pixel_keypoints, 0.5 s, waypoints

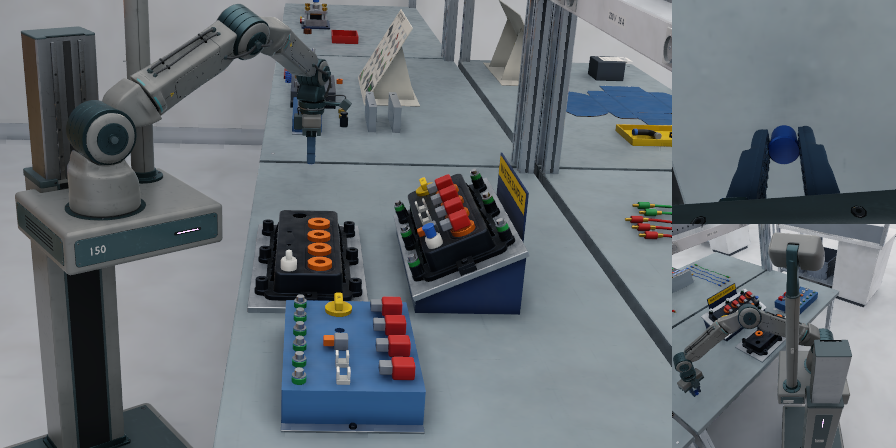R -65 -173 2465, -3 93 36, 3 36 -93, 21. Base. Camera 780, 3 -93 -36

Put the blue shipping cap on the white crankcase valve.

R473328450472396448472402452 B500500500
